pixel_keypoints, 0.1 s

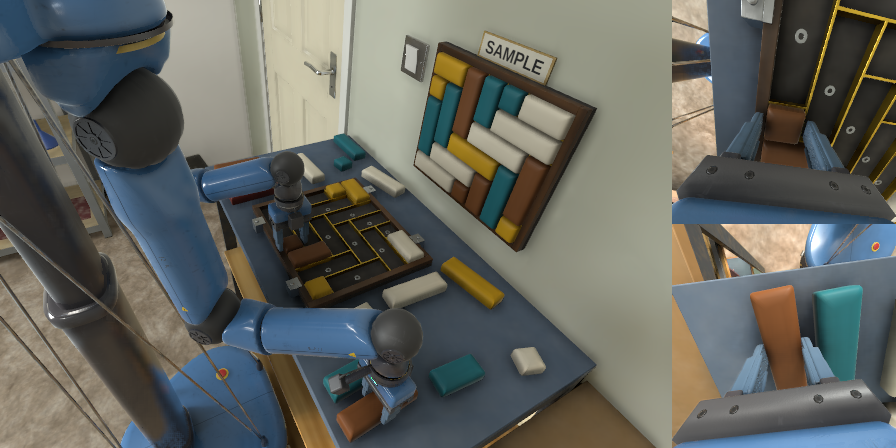R 79 328 705, -4 75 66, -52 -58 62, 48. L -115 43 996, -4 75 66, 89 -28 37, 58. Base. Camera 741, 4 -75 -66

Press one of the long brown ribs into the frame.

R551711490552781495533740487 L452466496469514496441527496 B500500500
